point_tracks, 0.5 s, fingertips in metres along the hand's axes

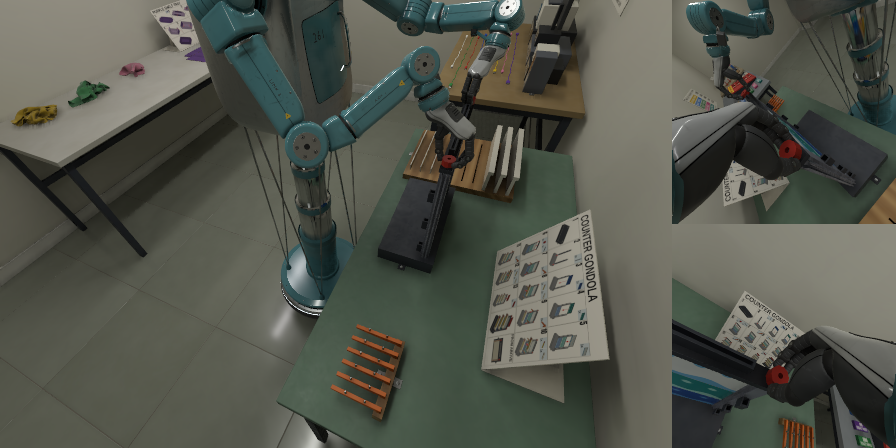R 273 -156 733, 6 67 74, 77 45 -46, 23, tips 14 26 124, 25 63 126, 6 64 125. L 410 -384 931, 6 67 74, 60 -62 51, 23, tips 15 -28 125, 24 -67 125, 6 -65 125. Base. Camera 1600, -5 -67 -74
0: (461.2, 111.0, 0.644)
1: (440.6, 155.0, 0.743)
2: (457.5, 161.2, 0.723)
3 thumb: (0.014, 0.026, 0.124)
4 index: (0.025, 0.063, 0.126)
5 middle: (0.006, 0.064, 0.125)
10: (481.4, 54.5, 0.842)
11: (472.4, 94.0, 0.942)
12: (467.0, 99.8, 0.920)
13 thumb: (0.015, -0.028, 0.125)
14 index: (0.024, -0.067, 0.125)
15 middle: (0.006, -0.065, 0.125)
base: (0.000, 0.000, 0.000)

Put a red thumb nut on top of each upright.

0: (461.0, 111.9, 0.646)
1: (444.9, 155.9, 0.743)
2: (452.8, 162.0, 0.726)
3 thumb: (0.018, 0.044, 0.119)
4 index: (0.022, 0.052, 0.122)
5 middle: (0.006, 0.057, 0.122)
10: (481.4, 55.6, 0.843)
11: (473.4, 96.6, 0.936)
12: (466.0, 99.1, 0.929)
13 thumb: (0.016, -0.045, 0.120)
14 index: (0.022, -0.057, 0.122)
15 middle: (0.006, -0.059, 0.122)
